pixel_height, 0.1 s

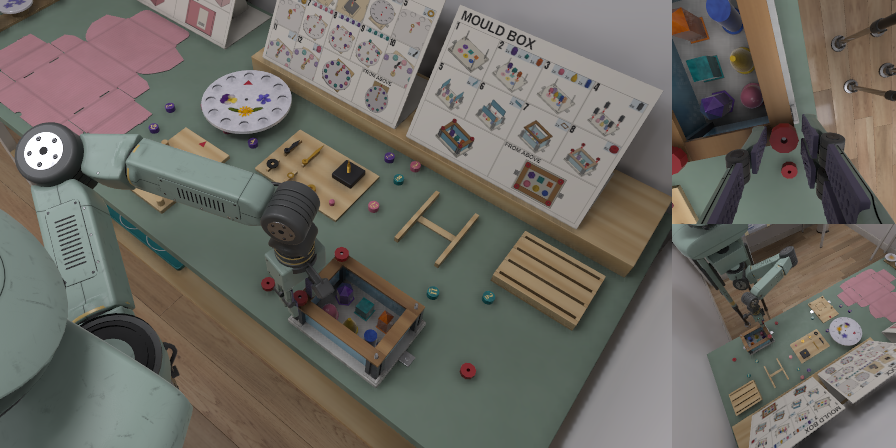R -66 887 481, 0 100 0, -79 0 -62, 35. Base. Camera 987, 0 81 58, 100 0 0

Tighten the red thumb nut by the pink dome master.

R299294100500447500500 B500500500
